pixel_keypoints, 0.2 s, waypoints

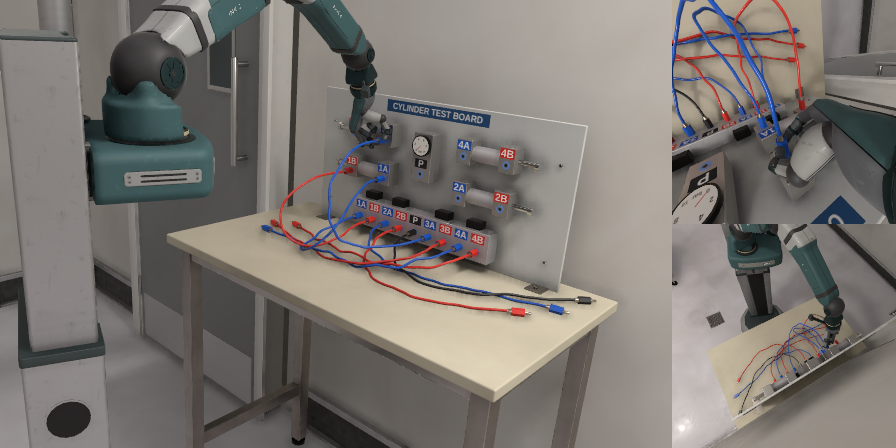R 119 -205 1585, 71 64 29, -65 44 62, 4, tips 19 33 107, 18 58 107, 6 45 62. Base. Camera 1396, 5 -95 -31

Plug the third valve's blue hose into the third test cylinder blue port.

R512328499549374497541383500t500495501i499504500m500500500 B500500500
